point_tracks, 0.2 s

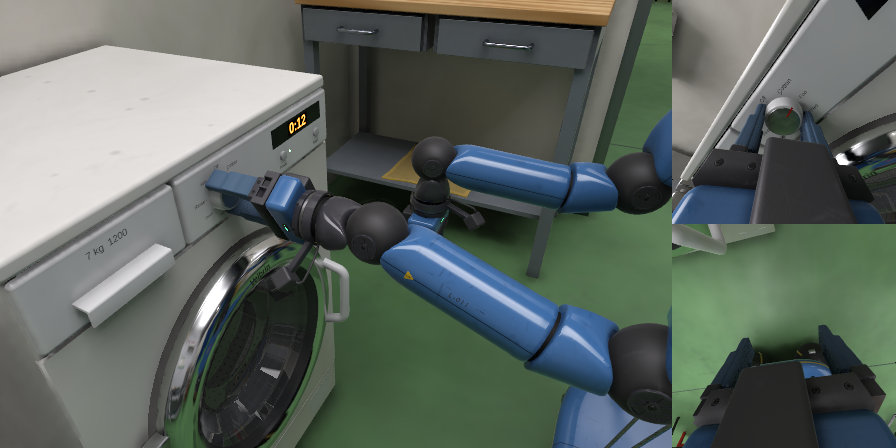R 172 76 968, 3 83 56, 47 -50 72, 94. L -149 -42 686, -88 -24 40, 25 49 84, 51. Camera 1118, -3 -83 -56
0: (428.4, 209.7, 0.901)
1: (413.3, 279.1, 0.926)
2: (433.4, 246.2, 1.009)
10: (301.8, 212.5, 0.637)
11: (237.7, 205.8, 0.715)
12: (215.3, 178.0, 0.656)

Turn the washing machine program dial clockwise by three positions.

0: (428.3, 209.8, 0.901)
1: (413.1, 279.2, 0.926)
2: (433.3, 246.3, 1.009)
10: (302.3, 212.9, 0.640)
11: (232.9, 209.4, 0.708)
12: (222.2, 174.9, 0.668)
